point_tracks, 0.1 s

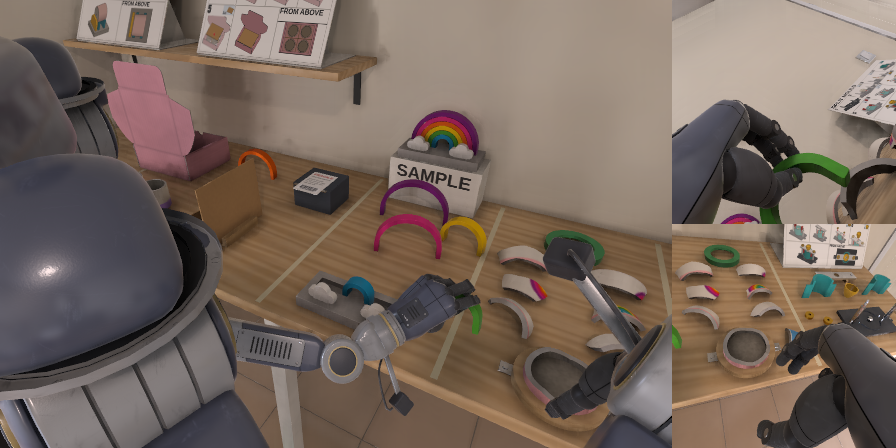R 252 171 401, -14 59 79, 92 -23 33, 58, tips 15 10 124, 24 84 126, 6 83 125, -10 40 66, -21 39 60. L 222 131 681, 76 -6 65, -45 67 59, 4, tips 18 -38 124, 25 -58 126, 5 -55 125, -10 -43 56, -22 -41 51. Base. Camera 576, -1 -84 -55
0: (684.5, 353.4, 0.305)
1: (556.1, 407.5, 0.388)
2: (611.2, 378.7, 0.414)
3: (0.015, 0.010, 0.124)
4: (0.024, 0.084, 0.126)
5: (0.006, 0.083, 0.125)
6: (-0.010, 0.040, 0.066)
7: (-0.021, 0.039, 0.060)
10: (421.3, 314.6, 0.603)
11: (460.3, 303.4, 0.688)
12: (469.1, 295.8, 0.674)
13: (0.018, -0.038, 0.124)
14: (0.025, -0.058, 0.126)
15: (0.005, -0.055, 0.125)
16: (-0.010, -0.043, 0.056)
17: (-0.022, -0.041, 0.051)
base: (0.000, 0.000, 0.000)

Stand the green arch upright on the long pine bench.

0: (684.5, 353.3, 0.306)
1: (556.2, 407.3, 0.388)
2: (611.3, 378.6, 0.414)
7: (-0.021, 0.039, 0.059)
10: (419.6, 335.9, 0.596)
11: (458.7, 315.2, 0.680)
12: (466.0, 309.1, 0.668)
13: (0.017, -0.066, 0.111)
14: (0.021, -0.043, 0.120)
15: (0.005, -0.042, 0.119)
17: (-0.021, -0.041, 0.051)
